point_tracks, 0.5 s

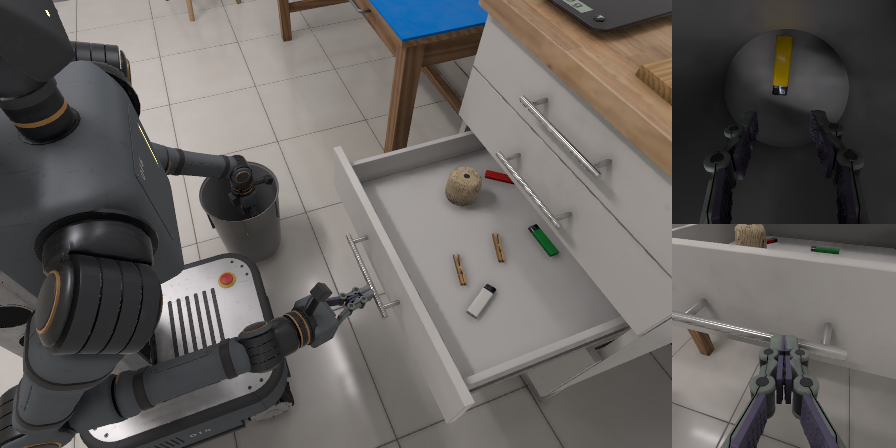R 54 137 811, 77 -27 58, 59 66 -47, 0. L -282 -25 1393, 0 58 81, 60 65 -47, 50. Camera 1235, 0 -58 -81
0: (313.4, 319.0, 0.742)
1: (359.8, 290.2, 0.816)
2: (366.2, 297.8, 0.806)
10: (243.7, 192.3, 1.295)
11: (255.6, 222.3, 1.376)
12: (244.9, 208.7, 1.409)

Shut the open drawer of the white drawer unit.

0: (354.6, 304.9, 0.757)
1: (396.5, 277.9, 0.831)
2: (403.2, 285.3, 0.822)
10: (240.9, 165.4, 1.188)
11: (257.3, 203.9, 1.259)
12: (239.3, 181.9, 1.311)
